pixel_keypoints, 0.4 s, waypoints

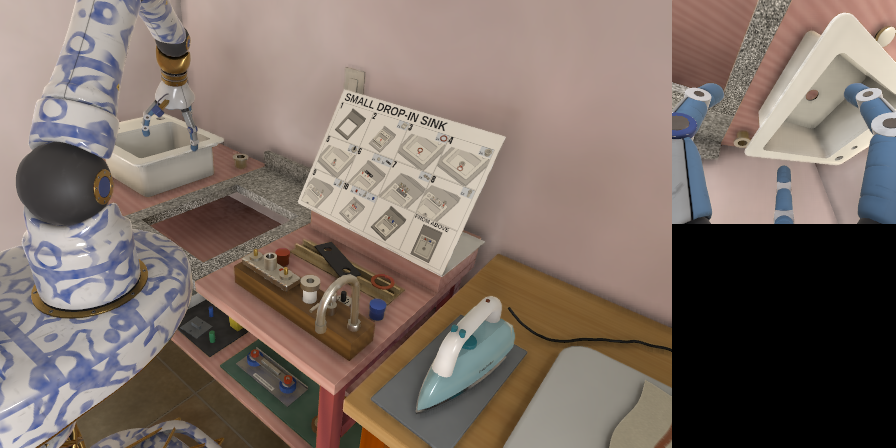R -416 -243 1205, -21 67 71, -73 -59 34, 129, tips 0 -73 147, 63 36 147, -63 36 147. Base. Camera 1340, 6 -86 -51

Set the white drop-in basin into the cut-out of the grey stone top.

R347300545360378533333347530t500511500i485491500m515491500
